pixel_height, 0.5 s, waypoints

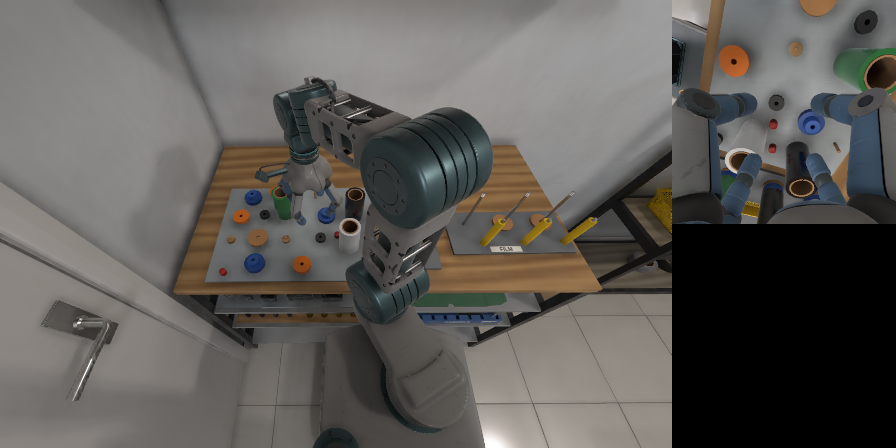R -63 527 429, 1 100 -1, 40 0 92, 82, tips 0 -50 158, 50 0 157, 0 50 157, -50 0 157. Base. Head 2 55. Camera 687, 0 82 57, 100 0 0

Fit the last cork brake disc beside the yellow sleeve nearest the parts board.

R258217119500509501500t500500500i500500500m500500500r500500500 B500500500
